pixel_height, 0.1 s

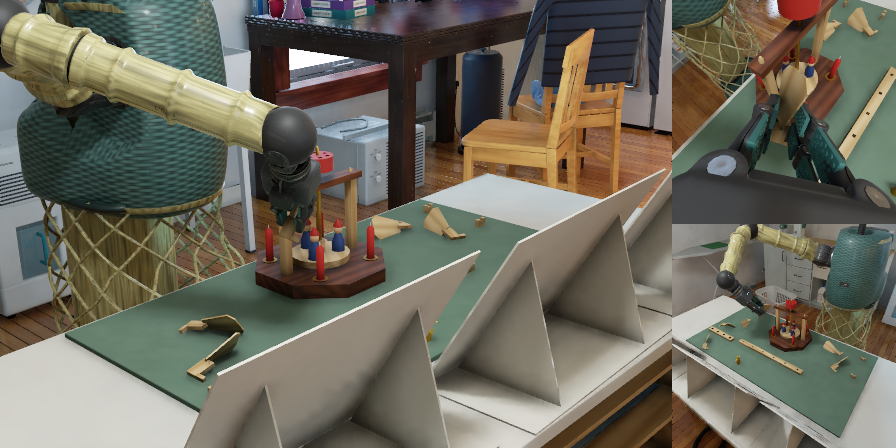R -77 520 1503, 0 73 68, 91 28 -30, 21. Base. Camera 702, -1 34 94, 100 2 0

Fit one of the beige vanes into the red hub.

R303196202520518519490
